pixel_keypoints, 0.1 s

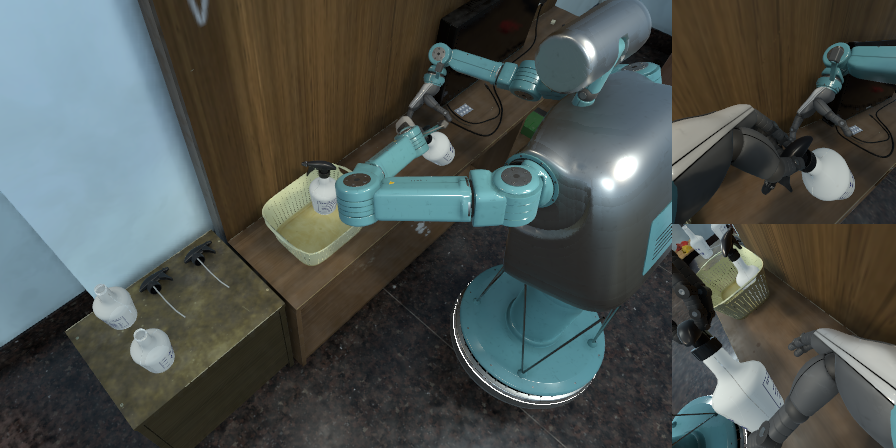R 290 -300 1545, 32 95 -1, -84 28 47, 96, tips 15 -23 117, 21 117 118, 4 117 119. L 241 -253 1421, 52 15 84, 55 69 -47, 12, tips 23 -32 125, 21 -63 126, 4 -56 126. Base. Camera 1225, 1 -57 -82

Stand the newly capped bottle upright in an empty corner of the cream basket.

R579301500t500500500i500500500m500500500 L563341484580368488577362484t496472489i499518493m501512494 B500500500
